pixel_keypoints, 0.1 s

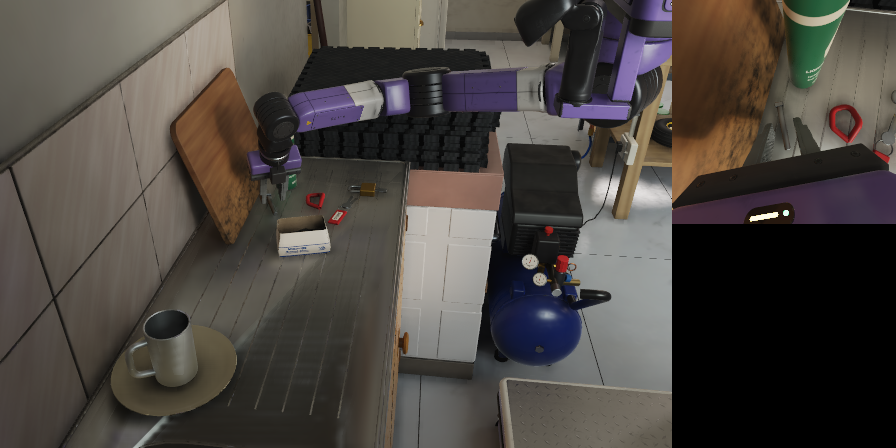R -148 -67 1424, -11 55 82, 95 -18 25, 34. Camera 1550, -2 -84 -54

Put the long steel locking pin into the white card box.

R438407500425459499447453500
